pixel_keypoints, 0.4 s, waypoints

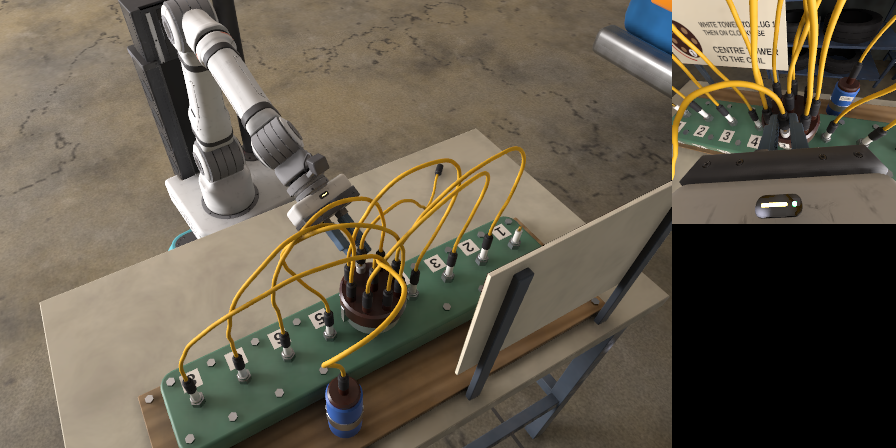R 37 45 846, 60 80 -4, -73 53 -43, 15. Base. Camera 867, -3 -65 -76

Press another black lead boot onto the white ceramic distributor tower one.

R480465513526546513517555520 B500500500
